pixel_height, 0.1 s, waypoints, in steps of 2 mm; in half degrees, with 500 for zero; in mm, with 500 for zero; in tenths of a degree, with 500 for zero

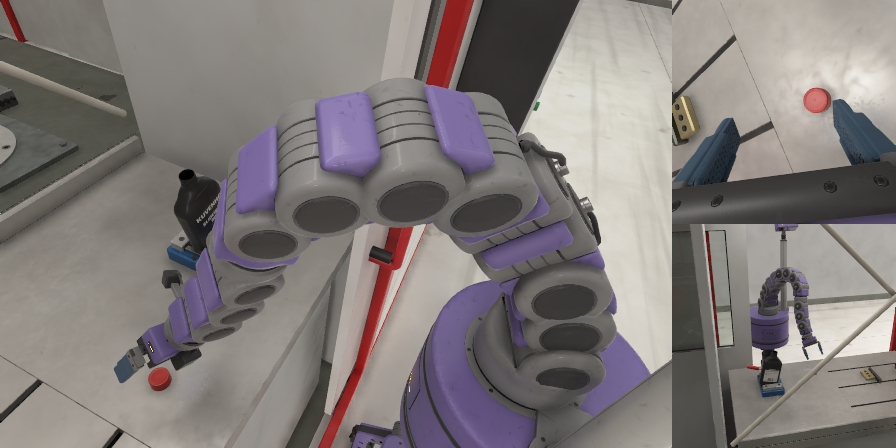R -257 670 339, -58 82 3, 60 40 69, 94. Base. Camera 1697, 6 69 72, 100 -9 0

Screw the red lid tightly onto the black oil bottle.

R148357505505491477500 B500500500
